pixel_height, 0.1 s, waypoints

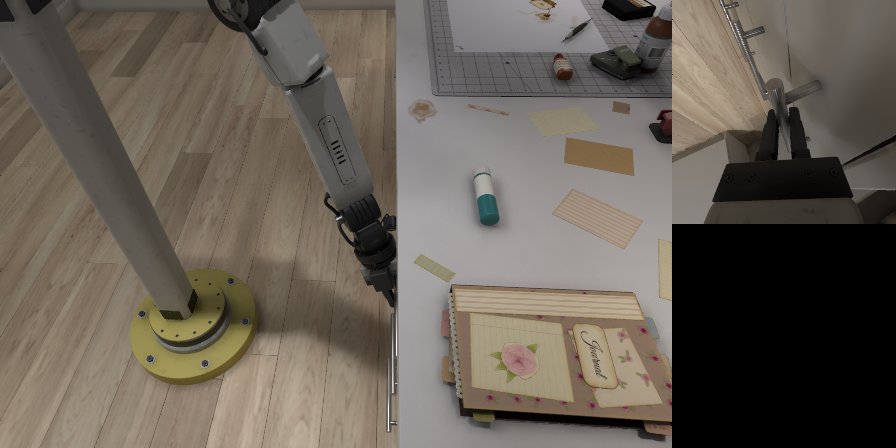R 78 697 445, 35 89 -31, 92 -39 -7, 12. Camera 721, -3 74 67, 100 4 0

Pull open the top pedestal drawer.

R380297024500500501490
